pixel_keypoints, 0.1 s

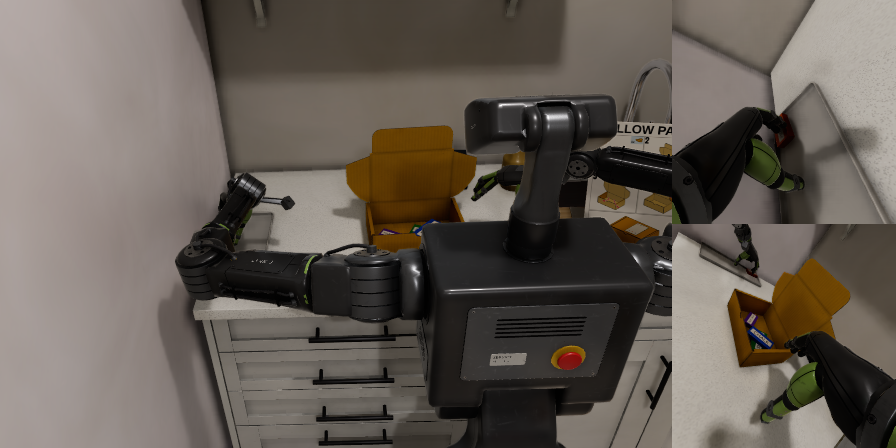R 379 -37 1289, -17 72 67, -79 -50 35, 96, tips 15 -12 123, 21 106 124, 4 106 125, -13 107 122, -28 104 102. L -259 10 1427, -32 75 57, 13 63 -76, 82, tips 15 2 125, 24 -96 125, 6 -95 125, -10 -40 66, -21 -39 60. Base. Camera 1744, -4 -82 -56

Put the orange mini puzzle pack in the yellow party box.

R680414500t500500500i500499500m500501500r500500500l500501499 L410449500400522502400488498t500500500i500502501m500500500r500500500l500500499 B500500500
